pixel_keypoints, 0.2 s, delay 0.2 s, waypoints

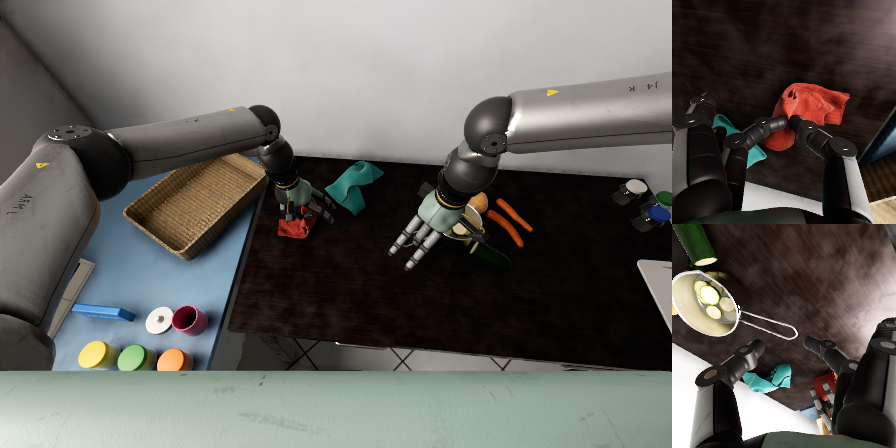R 210 16 667, 0 45 89, -72 63 -31, 45, tips 0 -32 145, 23 101 131, 0 31 146, -23 101 131. L -88 -24 823, 18 53 83, -98 7 17, 0, tips 0 13 143, 23 -78 145, 0 -4 142, -23 -78 145. Base. Head 0 57. Camera 1525, 0 -54 -84

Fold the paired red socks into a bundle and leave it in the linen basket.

R608469500600495502581525499t500500500i500503497m500500500r500503497 L427455531448492521453491518t500482491i500500500m500523486r500500500 B500500499 E497500
